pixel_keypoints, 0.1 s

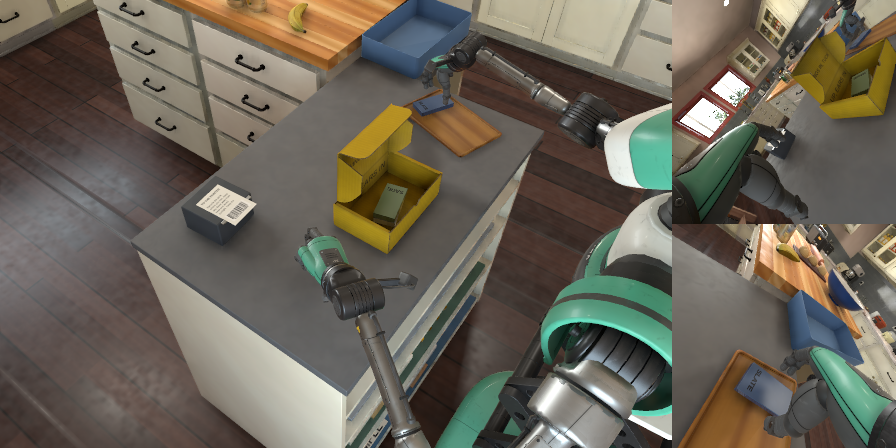R 282 -369 1567, 8 62 78, -44 -68 59, 70, tips 15 4 124, 24 89 125, 7 90 125, -10 40 66, -21 39 59. L -30 84 1048, -27 36 89, 23 92 -30, 92, tips 15 7 124, 24 -100 125, 6 -100 125, -10 -40 66, -21 -40 60. Base. Camera 1871, 0 -65 -76

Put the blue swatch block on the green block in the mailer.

R601247500606313502591289499t500500500i500500500m500500500r500500500l500500500 L500535500490607501476526499t500500500i500500500m500500500r500500500l500500500 B500500500
